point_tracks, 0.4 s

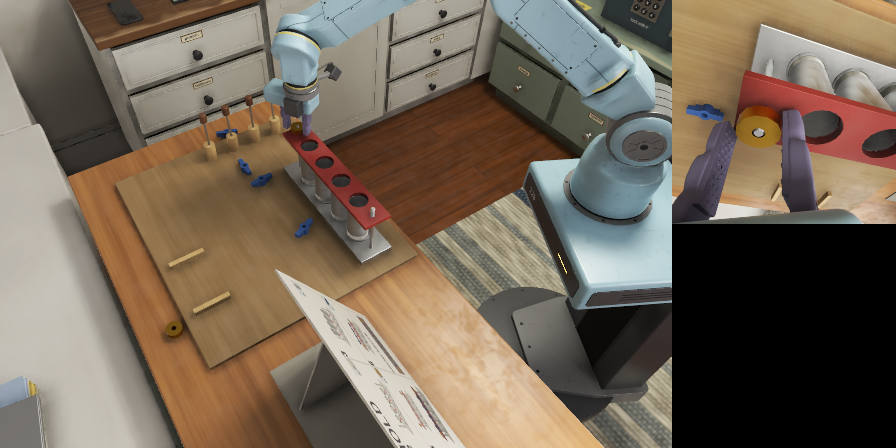R -64 -196 1089, 1 64 77, 88 35 -31, 36. Camera 1703, -2 -65 -76
0: (299.7, 76.8, 0.997)
1: (291.6, 122.8, 1.098)
2: (315.4, 131.0, 1.081)

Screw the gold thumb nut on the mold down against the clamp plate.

0: (299.4, 75.5, 1.000)
1: (294.2, 123.2, 1.097)
2: (312.0, 127.9, 1.087)
